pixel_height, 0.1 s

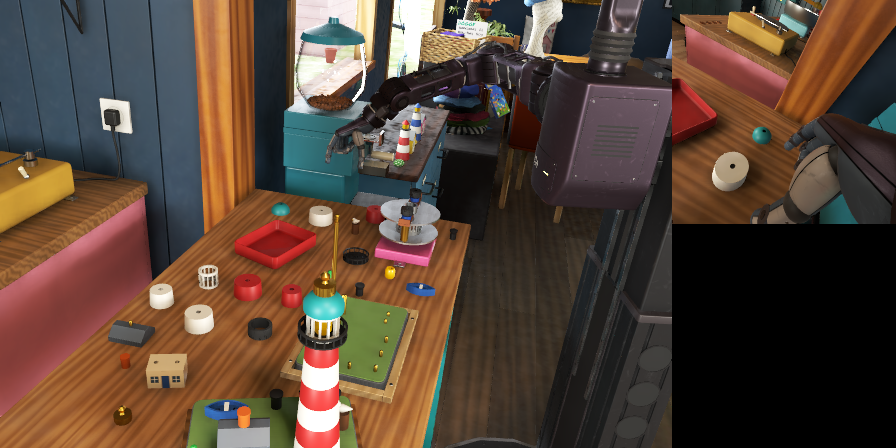R 46 511 1393, -10 96 -27, -95 0 33, 47, tips 12 -1 104, 12 80 105, 5 37 62, -9 34 55, -18 33 50. Base. Camera 652, 2 44 90, 100 -5 0

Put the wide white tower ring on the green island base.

R340171117493507502499t500500500i500499500m500500500l500500500 B500500500
